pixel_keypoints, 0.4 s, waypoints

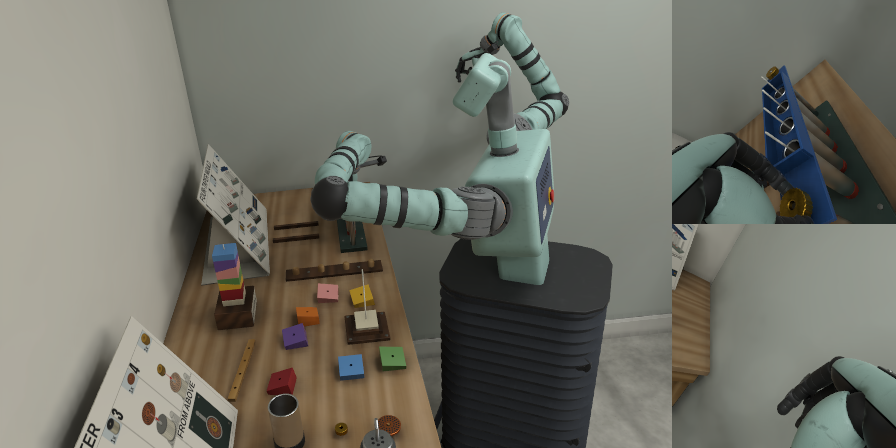R 422 -463 1831, -5 88 47, -78 -33 54, 23, tips 12 15 104, 13 64 105, 5 36 62. L 38 -81 1609, 9 88 46, 36 41 -84, 11, tips 13 -24 104, 13 -57 105, 5 -38 53. Base. Camera 1748, -9 -88 -47

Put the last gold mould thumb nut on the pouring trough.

R635228500635287500623283500t500500500i500500500m500500499 L509397500511458504513454497t500485496i502514496m500500500 B500500500
